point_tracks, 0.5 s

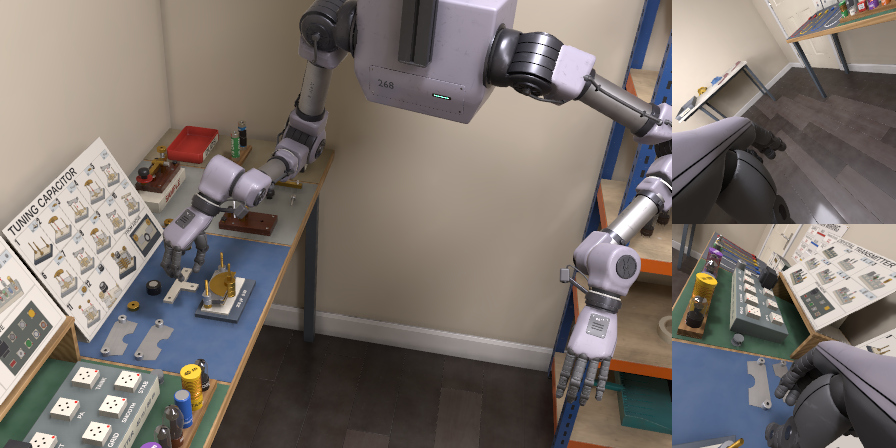R -321 102 1679, -7 85 52, -72 32 -62, 28, tips 15 26 124, 22 68 125, 5 69 125, -11 40 66, -27 38 60. L 446 283 1463, -4 83 56, 43 -49 76, 96, tips 15 12 123, 26 -105 124, 5 -106 125, -16 -106 122, -40 -102 103. Base. Camera 1158, 4 -83 -56
0: (185.3, 223.0, 1.616)
1: (195.9, 266.2, 1.694)
2: (177.4, 274.0, 1.664)
3: (0.015, 0.026, 0.124)
4: (0.022, 0.068, 0.125)
5: (0.005, 0.069, 0.125)
6: (-0.011, 0.040, 0.066)
7: (-0.027, 0.038, 0.060)
10: (585.4, 324.8, 1.396)
11: (577.5, 354.1, 1.507)
12: (565.0, 393.1, 1.419)
13: (0.015, 0.012, 0.123)
14: (0.026, -0.105, 0.124)
15: (0.005, -0.106, 0.125)
16: (-0.016, -0.106, 0.122)
17: (-0.040, -0.102, 0.103)
base: (0.000, 0.000, 0.000)

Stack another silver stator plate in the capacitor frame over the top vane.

0: (154.1, 258.1, 1.623)
1: (164.5, 299.0, 1.702)
2: (149.3, 309.2, 1.667)
10: (585.7, 324.8, 1.396)
11: (577.8, 354.0, 1.507)
12: (565.4, 393.1, 1.419)
